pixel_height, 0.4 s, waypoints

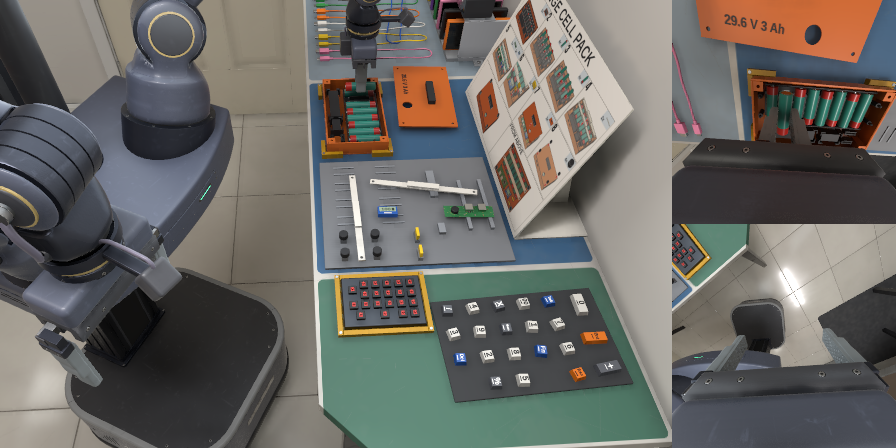R -210 500 276, 0 100 0, -40 0 -92, 110. L 57 721 982, 0 100 0, 5 0 -100, 17. Base. Camera 777, 1 77 63, 100 -1 0

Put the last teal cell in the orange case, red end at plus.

R126323277500500500500 L360084051500500500483 B501499500
